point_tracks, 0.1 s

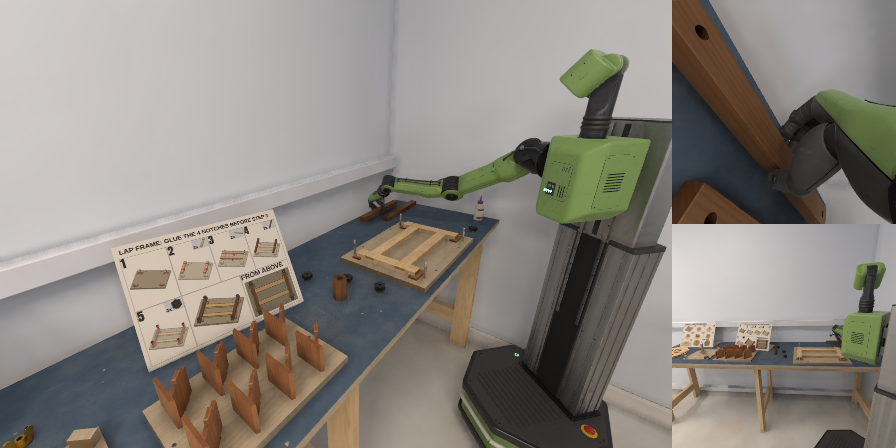R 231 -80 1618, 37 62 70, -78 -21 59, 26, tips 15 26 124, 24 67 125, 6 67 125, -10 42 56. Base. Camera 567, -3 -93 -37
0: (371.8, 192.7, 1.535)
1: (381.8, 208.9, 1.604)
2: (374.4, 207.3, 1.632)
3: (0.015, 0.026, 0.124)
4: (0.024, 0.067, 0.125)
5: (0.006, 0.067, 0.125)
6: (-0.010, 0.042, 0.056)
base: (0.000, 0.000, 0.000)

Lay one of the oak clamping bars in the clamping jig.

0: (372.0, 187.4, 1.524)
1: (380.8, 203.7, 1.598)
2: (375.8, 202.7, 1.616)
3: (0.017, 0.050, 0.116)
4: (0.022, 0.054, 0.121)
5: (0.006, 0.056, 0.121)
